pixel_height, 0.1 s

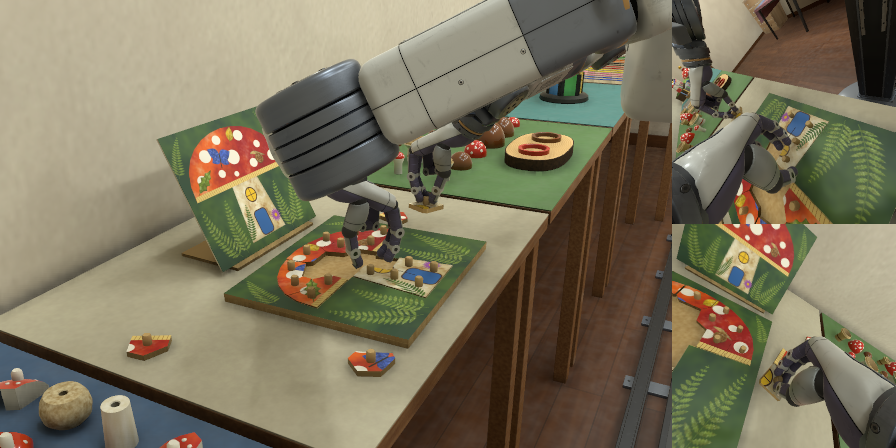R 151 412 1126, -5 100 -4, -77 -1 64, 4, tips 15 36 125, 24 58 126, 7 53 126, -10 41 60, -22 40 55. L 42 426 912, 0 100 0, -84 0 -55, 33, tips 14 -23 124, 24 -70 125, 6 -71 125, -10 -41 64, -22 -39 58. Base. Camera 483, -1 38 92, 100 2 0

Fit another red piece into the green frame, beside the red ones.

R410207071498477505496t500506498i499497499m500498499r500500500l500500500 L371263068500491500501t500500500i500500500m500500500r499500502l500500500 B500500500
